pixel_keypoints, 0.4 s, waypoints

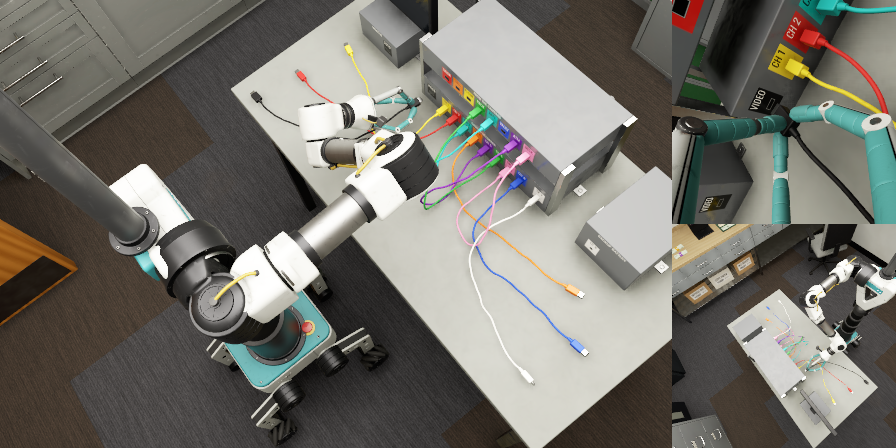R 186 -299 1560, 79 -24 57, -34 60 72, 9, tips 0 -4 195, 14 5 198, -12 3 198. Base. Camera 1428, -15 -36 -92

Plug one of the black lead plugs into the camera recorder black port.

R547330514583307514578324517t500507498i471492488m529493487 B500499500
